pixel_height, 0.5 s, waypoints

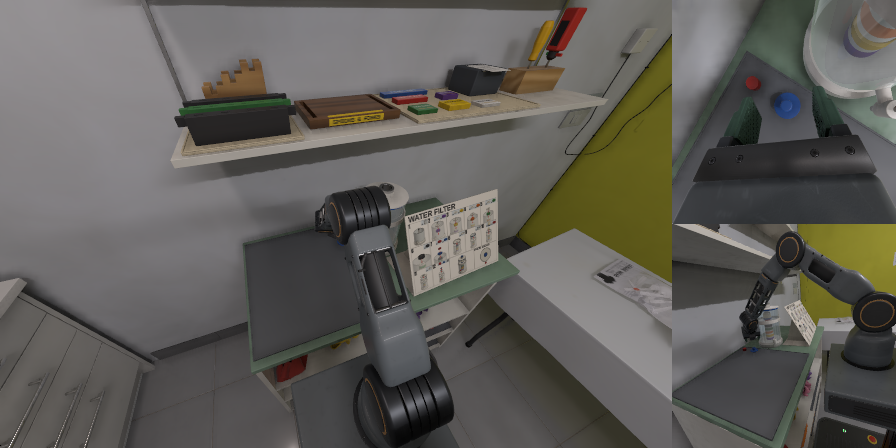R 29 638 666, 34 72 60, 87 -1 -49, 64. Base. Camera 744, 0 68 73, 100 0 0

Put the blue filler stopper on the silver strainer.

R341232071499503500499 B500500500
